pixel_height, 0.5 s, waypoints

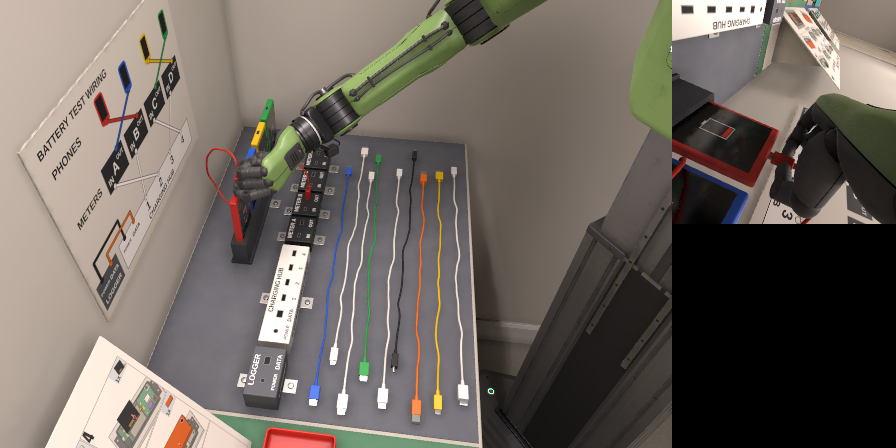R -181 652 717, -95 30 3, -2 4 -100, 2, tips 18 34 106, 19 57 108, 7 46 62, -10 44 55. Base. Camera 824, 0 73 69, 100 0 0

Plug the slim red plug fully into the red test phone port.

R232182167500501500498t504519488i504483487m500500500r500499500 B500500500
